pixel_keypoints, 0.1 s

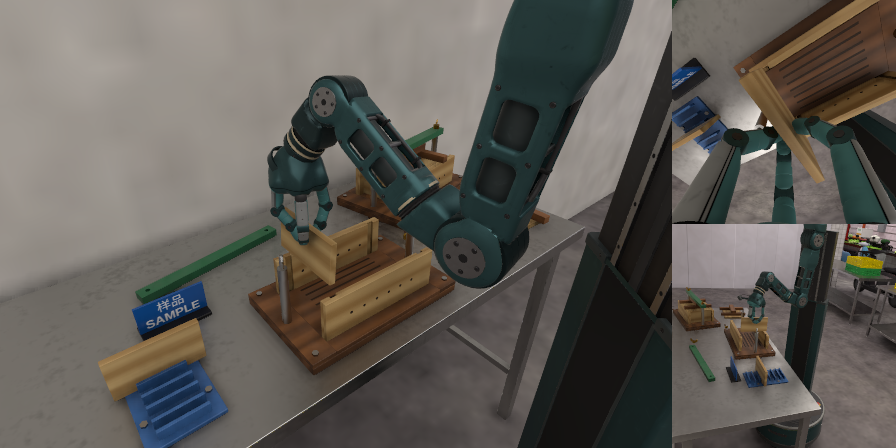R -56 19 716, 2 86 51, 92 17 -34, 4, tips 0 -6 149, 17 10 153, -5 3 151. Base. Camera 573, -2 -86 -51

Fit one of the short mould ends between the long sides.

R461427507454518513480527501t500522484i464478471m532481469 B500500500
